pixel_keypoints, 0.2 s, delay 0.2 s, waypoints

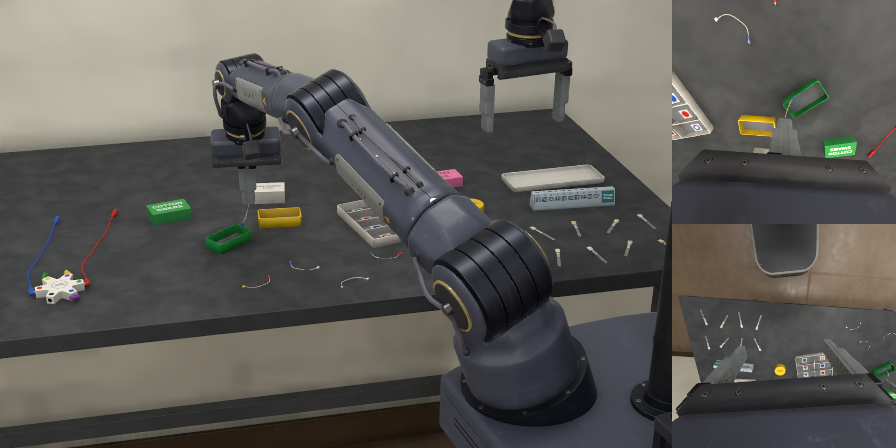R 282 -160 1686, 1 90 43, -94 16 -31, 110. L -147 -48 1884, 0 81 59, -100 6 -8, 0. Camera 856, -1 -90 -43

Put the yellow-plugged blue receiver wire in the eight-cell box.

R690225500722332500646349500 L462349507459440508471441506
